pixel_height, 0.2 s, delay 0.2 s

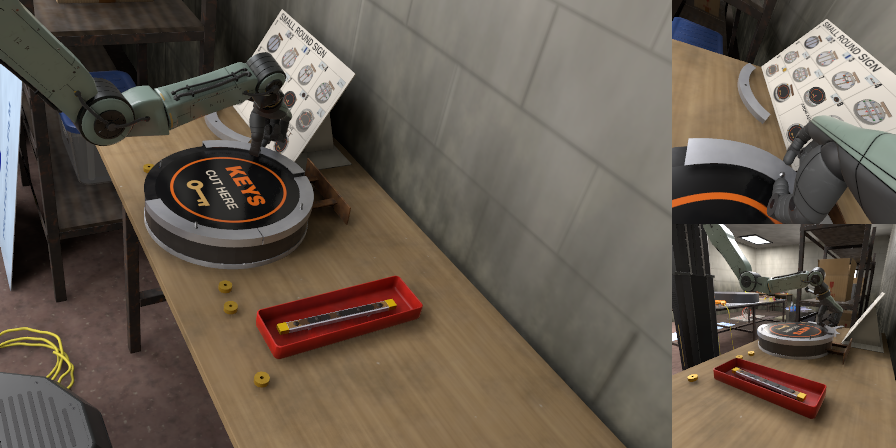R -51 826 1379, -3 99 -11, 26 12 96, 13, tips 23 33 129, 24 77 131, 8 54 76, -14 52 67. Base. Camera 908, 9 59 80, 99 -16 0

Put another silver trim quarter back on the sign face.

R260153076501501499487t501510495i502488495m500499501r500500500 B500500500
